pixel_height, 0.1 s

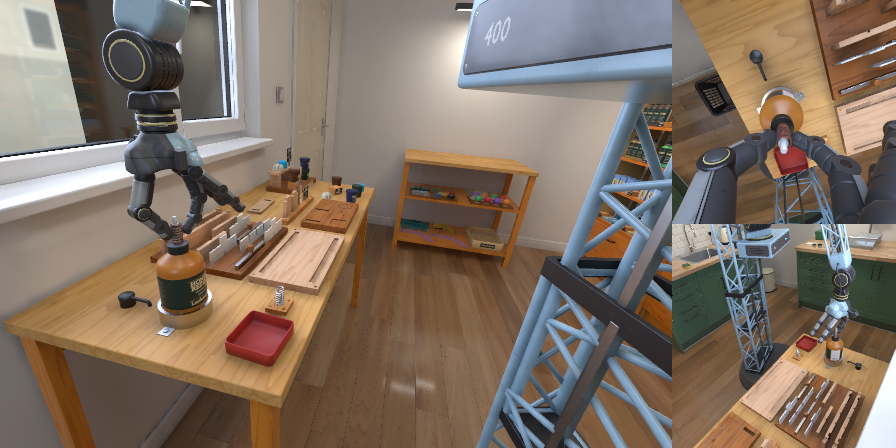R -288 249 546, 3 100 3, 59 -4 81, 16, tips 0 -21 176, 30 124 158, 0 19 178, -30 124 158. Camera 454, 3 38 93, 100 -7 0

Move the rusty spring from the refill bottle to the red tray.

R175224206500500500484t500512496i500492506m500484493r500492506
